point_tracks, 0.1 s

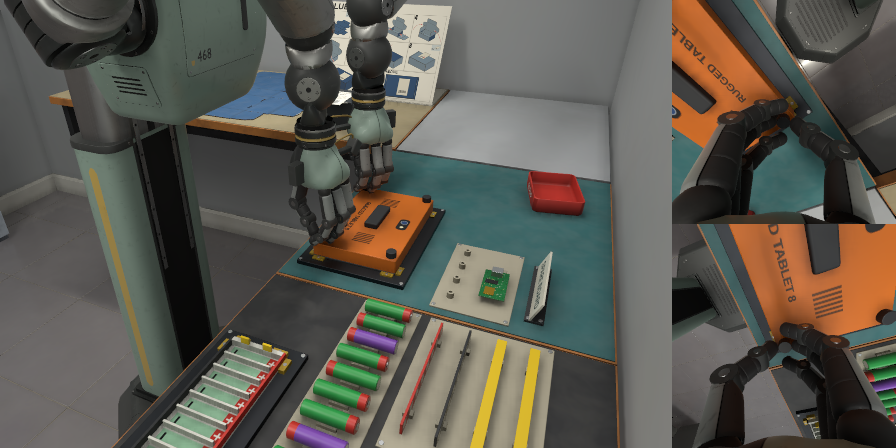R -24 9 810, 4 87 49, 80 27 -54, 15, tips 0 -16 145, 23 5 145, 0 17 148, -23 3 145. L 59 -81 965, 2 87 49, -40 -44 80, 15, tips 0 16 144, 23 -5 144, 0 -16 147, -23 -2 145. Base. Camera 467, -1 -86 -50
0: (316.1, 159.0, 0.751)
1: (311.7, 225.9, 0.819)
2: (328.9, 232.0, 0.800)
3: (0.000, -0.016, 0.145)
4: (0.023, 0.005, 0.145)
5: (0.000, 0.017, 0.148)
6: (-0.023, 0.003, 0.145)
10: (367.1, 119.1, 0.906)
11: (362.1, 176.9, 0.979)
12: (370.3, 183.7, 0.951)
13: (0.000, 0.016, 0.144)
14: (0.023, -0.005, 0.144)
15: (0.000, -0.016, 0.147)
16: (-0.023, -0.002, 0.145)
base: (0.000, 0.000, 0.000)

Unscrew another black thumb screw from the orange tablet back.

0: (316.0, 159.1, 0.751)
1: (308.1, 224.8, 0.823)
2: (332.5, 233.4, 0.796)
3: (0.000, -0.025, 0.145)
4: (0.023, 0.018, 0.146)
5: (0.000, 0.025, 0.147)
6: (-0.023, 0.017, 0.146)
10: (366.9, 119.1, 0.906)
11: (360.3, 175.5, 0.985)
12: (372.0, 185.3, 0.945)
13: (0.000, 0.026, 0.144)
14: (0.023, -0.018, 0.145)
15: (0.000, -0.023, 0.146)
16: (-0.023, -0.015, 0.146)
